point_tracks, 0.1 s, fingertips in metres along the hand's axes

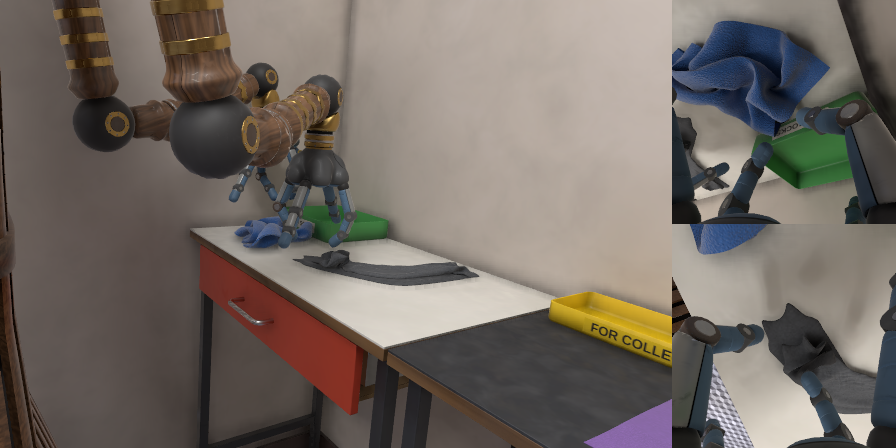R -47 24 1073, -7 98 19, 94 13 -31, 71, tips 0 -45 179, 143 0 160, 0 45 179, -143 0 160. L -136 -78 1313, 16 97 15, -72 1 70, 47, tips 0 33 179, 146 0 158, 0 -33 179, -145 0 159. Base. Camera 1096, 8 -98 -19
0: (316.3, 176.9, 1.050)
1: (292.5, 231.6, 1.087)
2: (333.0, 237.7, 1.059)
3 thumb: (0.000, -0.045, 0.179)
4 index: (0.143, 0.000, 0.160)
5 middle: (0.000, 0.045, 0.179)
6 ring: (-0.143, 0.000, 0.160)
10: (272.9, 145.1, 1.295)
11: (273.1, 193.0, 1.337)
12: (290.0, 191.7, 1.290)
13 thumb: (0.000, 0.033, 0.179)
14 index: (0.146, 0.000, 0.158)
15 middle: (0.000, -0.033, 0.179)
16 ring: (-0.145, 0.000, 0.159)
base: (0.000, 0.000, 0.000)

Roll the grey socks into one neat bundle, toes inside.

0: (316.5, 177.8, 1.050)
1: (292.6, 232.4, 1.088)
2: (333.2, 238.6, 1.059)
4 index: (0.146, 0.000, 0.157)
6 ring: (-0.146, 0.000, 0.157)
10: (272.9, 145.1, 1.295)
11: (273.1, 193.0, 1.337)
12: (289.9, 191.7, 1.290)
14 index: (0.146, 0.000, 0.157)
16 ring: (-0.146, 0.000, 0.158)
